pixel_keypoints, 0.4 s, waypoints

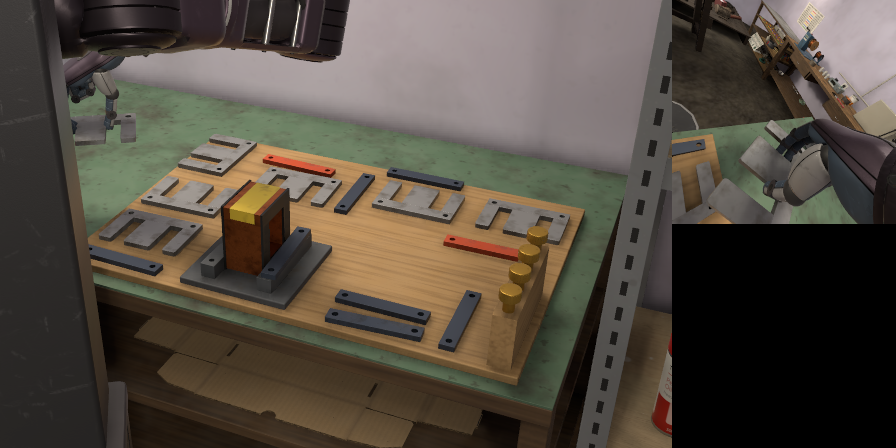R -338 -139 1295, -1 86 51, -98 9 -16, 34, tips 14 15 105, 21 61 105, 6 61 105, -8 36 47, -18 35 43. Base. Camera 700, 1 -86 -51

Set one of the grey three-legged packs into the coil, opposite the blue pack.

R284280485307399490281409482t504539485i498481495m499482493r500500500l500500500 B500500500
